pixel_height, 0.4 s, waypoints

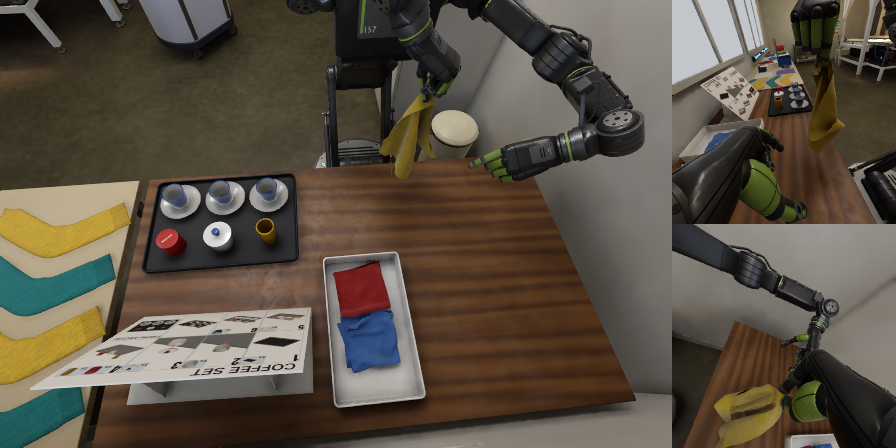R 200 456 534, 0 100 -1, 96 0 -28, 0, tips 6 45 122, 18 45 123, 6 45 63, -10 43 56, -22 41 51. L 364 568 448, -24 87 42, 93 9 34, 53, tips 16 0 124, 15 -92 126, 6 -44 74, -10 -40 66, -22 -39 60. Base. Camera 802, 1 90 44, 100 -1 0

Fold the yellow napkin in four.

R428094346501500500500t511513495i502487493m500500500r500500500l500500500 L474165215514496501490t499492500i500505500m500499500r499500500l500500499 B500500500
